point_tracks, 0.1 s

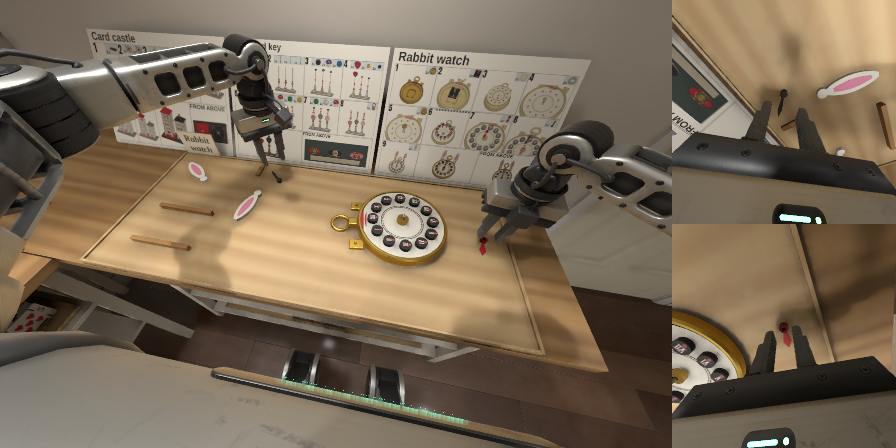R 332 20 480, 0 60 80, 93 29 -22, 24. L -158 -167 562, 0 60 80, -84 44 -33, 35. Base. Head 10 53. Camera 440, 0 -60 -80
0: (528.9, 192.4, 0.384)
1: (479.2, 229.0, 0.485)
2: (501.4, 235.2, 0.475)
10: (258.8, 108.1, 0.466)
11: (261.5, 160.2, 0.553)
12: (282.0, 152.8, 0.571)
base: (0.000, 0.000, 0.000)
head: (0.175, 0.928)

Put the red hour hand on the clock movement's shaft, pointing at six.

0: (526.2, 194.6, 0.390)
1: (477.7, 230.3, 0.491)
2: (499.6, 236.5, 0.481)
10: (259.0, 108.1, 0.466)
11: (261.7, 160.2, 0.553)
12: (282.1, 152.7, 0.571)
